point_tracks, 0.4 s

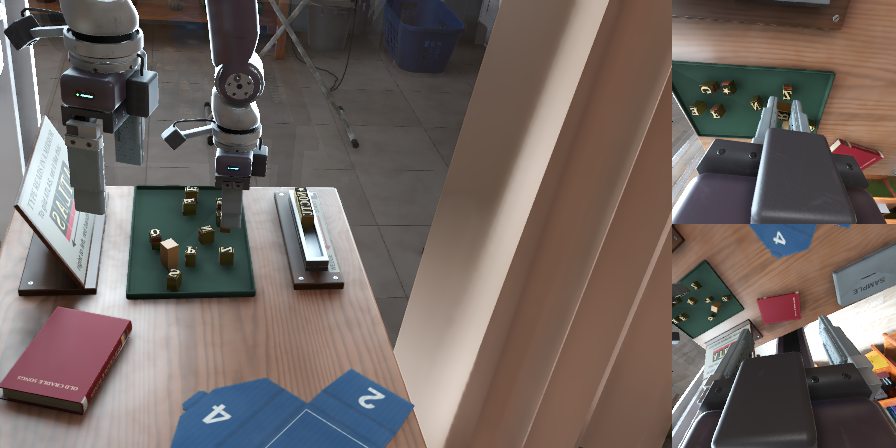R -230 -50 764, -12 83 54, -13 53 -84, 94. L -157 -13 1130, -12 83 54, 6 55 -83, 20. Base. Camera 1485, 12 -83 -54
0: (104.2, 62.5, 0.700)
1: (130.0, 149.4, 0.812)
2: (87.3, 202.2, 0.716)
10: (234.6, 143.2, 1.065)
11: (229.9, 221.4, 1.113)
12: (231.4, 207.1, 1.147)
base: (0.000, 0.000, 0.000)

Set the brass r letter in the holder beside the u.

0: (104.1, 62.3, 0.699)
1: (129.9, 149.2, 0.812)
2: (87.2, 202.0, 0.716)
10: (272.0, 138.1, 1.091)
11: (262.7, 210.1, 1.149)
12: (270.5, 204.9, 1.163)
